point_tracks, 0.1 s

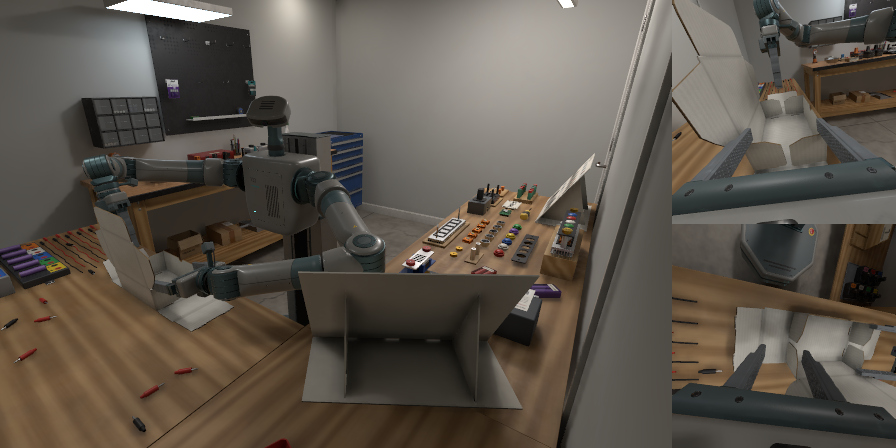R -665 69 1125, 27 95 16, 75 -11 -65, 67. L -456 145 993, -77 2 64, 61 -29 74, 118. Base. Camera 569, -1 -93 -36
0: (114.9, 208.8, 1.106)
1: (123.9, 245.3, 1.154)
2: (133.9, 243.4, 1.097)
10: (196.5, 277.2, 0.917)
11: (196.6, 264.6, 1.044)
12: (150.4, 284.0, 0.942)
base: (0.000, 0.000, 0.000)

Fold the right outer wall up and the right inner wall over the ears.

0: (101.9, 202.9, 1.148)
1: (114.0, 238.5, 1.178)
2: (119.6, 234.9, 1.137)
10: (197.2, 280.7, 0.921)
11: (197.4, 268.7, 1.050)
12: (151.6, 288.6, 0.947)
